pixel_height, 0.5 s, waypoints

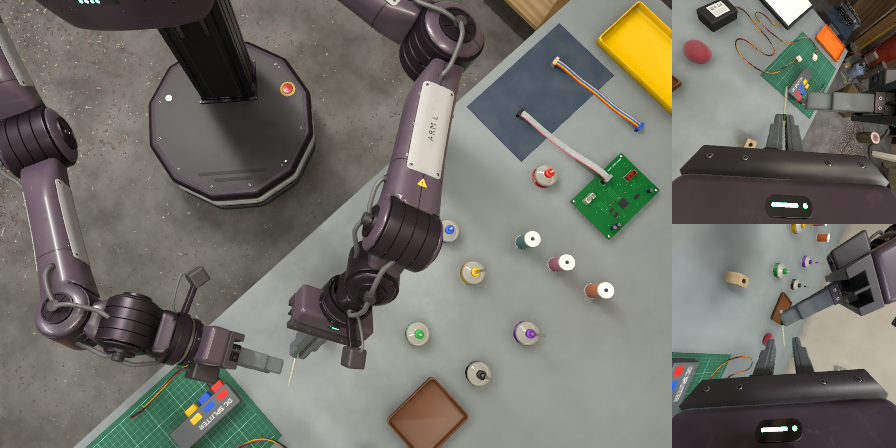R -96 801 -84, 79 53 -29, 57 -82 6, 24. L -52 820 -62, -48 72 -50, -88 -39 28, 4. Camera 994, 0 99 15, 100 0 0

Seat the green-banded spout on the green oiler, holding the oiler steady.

R275366186 L299347174500500500496
